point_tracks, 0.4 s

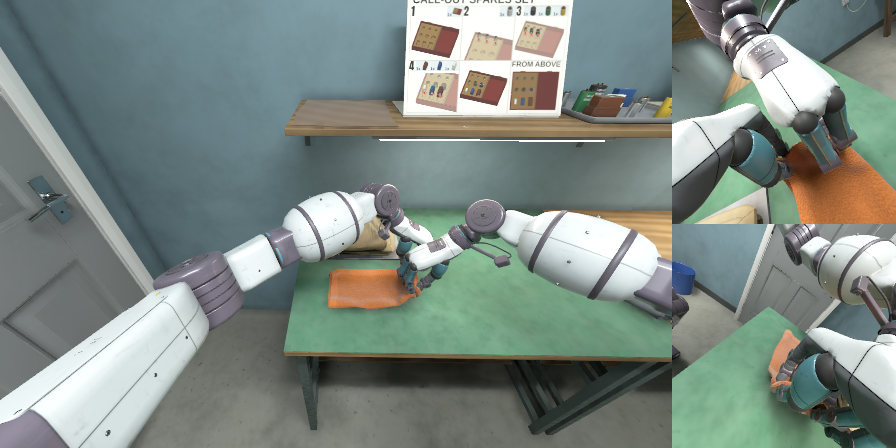R 223 173 702, -9 79 60, -100 -6 -7, 0, tips 22 49 152, 30 71 154, 6 69 153. L 227 123 772, 1 79 61, -100 1 -1, 0, tips 21 -45 154, 30 -66 155, 5 -65 155. Base. Head 0 37. Camera 1403, 0 -80 -60
0: (428.6, 254.1, 0.630)
1: (418.7, 285.2, 0.703)
2: (411.7, 284.9, 0.702)
3: (0.022, 0.049, 0.152)
4: (0.030, 0.071, 0.154)
5: (0.006, 0.069, 0.153)
10: (416.9, 232.9, 0.699)
11: (406.1, 263.2, 0.772)
12: (412.6, 263.1, 0.772)
13: (0.021, -0.045, 0.154)
14: (0.030, -0.066, 0.155)
15: (0.005, -0.065, 0.155)
base: (0.000, 0.000, 0.000)
head: (0.000, 0.648)

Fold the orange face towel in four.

0: (428.1, 254.0, 0.630)
1: (418.3, 285.1, 0.703)
2: (411.3, 284.8, 0.702)
3: (0.023, 0.063, 0.147)
4: (0.030, 0.060, 0.150)
5: (0.006, 0.066, 0.152)
10: (416.8, 232.5, 0.698)
11: (406.0, 262.9, 0.771)
12: (412.6, 262.8, 0.771)
13: (0.023, -0.066, 0.147)
14: (0.029, -0.051, 0.149)
15: (0.006, -0.057, 0.151)
